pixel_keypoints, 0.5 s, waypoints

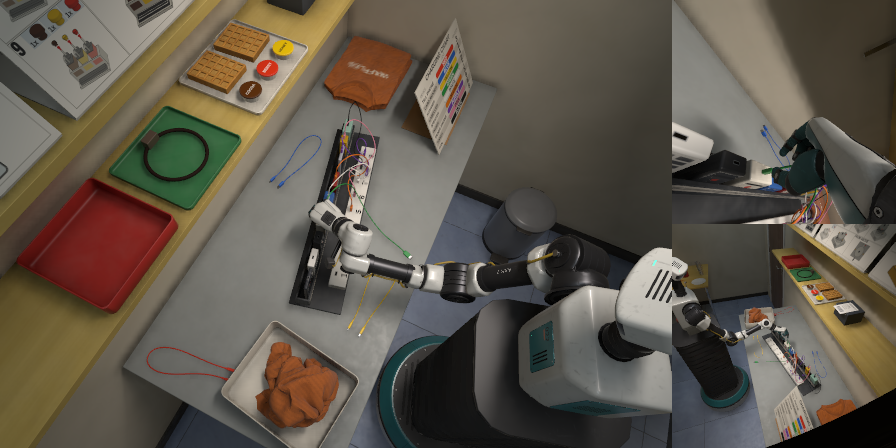R -47 -23 1354, -6 -8 99, -82 -57 -10, 9, tips 15 30 124, 16 64 125, 6 44 75, -10 40 66, -21 39 60. Base. Camera 1352, 2 -45 -89

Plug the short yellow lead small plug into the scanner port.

R504470465491496456483482457t500499500i500500500m500500500r501501499l500500500 B500500500
